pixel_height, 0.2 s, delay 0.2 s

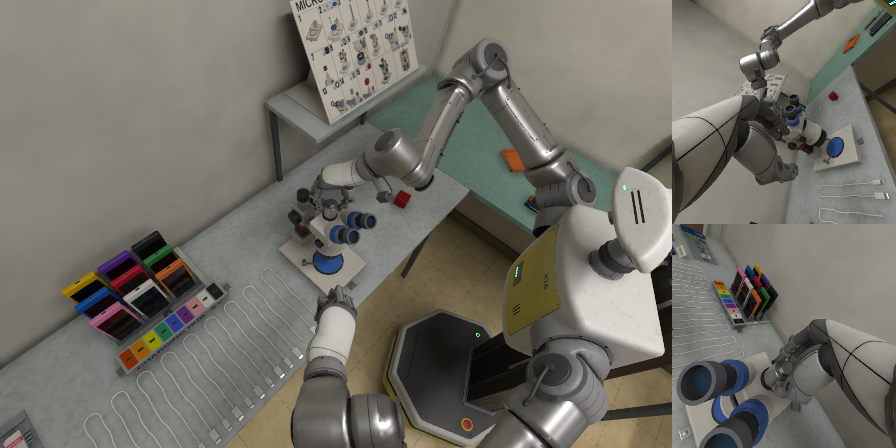R 34 682 508, -5 100 2, -98 -5 16, 26, tips 15 29 134, 26 71 136, 6 70 135, -11 46 60. L 29 656 216, -21 84 51, -36 41 -84, 48, tips 13 -19 134, 25 -83 135, 7 -83 135, -11 -44 71. Base. Camera 995, 6 83 55, 100 -7 0

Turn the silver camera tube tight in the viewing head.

R330205313499598502485t502522494i498488497m500490496r500500500 L327316339500500500499t500501500i500500500m500501500r500500500
